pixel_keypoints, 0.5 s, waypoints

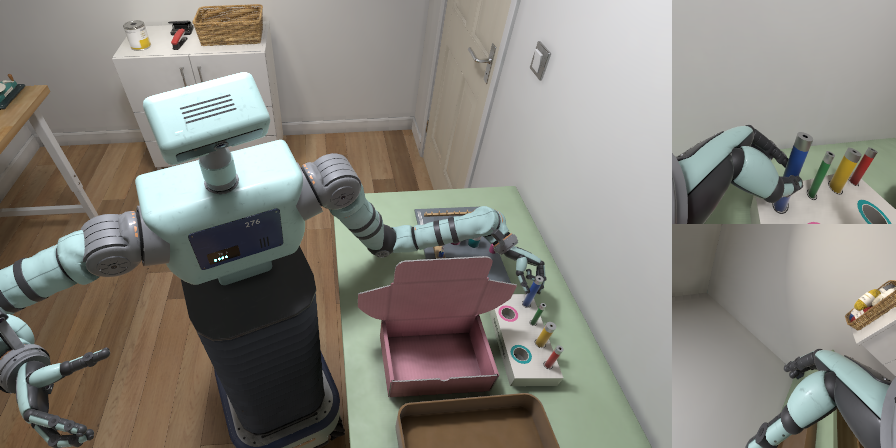R -309 211 549, 99 -15 -1, 10 73 -68, 81, tips 13 -10 103, 18 89 104, 3 90 105. L 493 164 1087, -3 97 -26, -100 -1 6, 6, tips 14 -26 104, 13 -52 105, 5 -38 53. Base. Camera 1804, -2 -70 -72

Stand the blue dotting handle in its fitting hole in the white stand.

R165767500267691501245807501 L689528504690598504697598504t500490497i501510497m500500500 B500500500
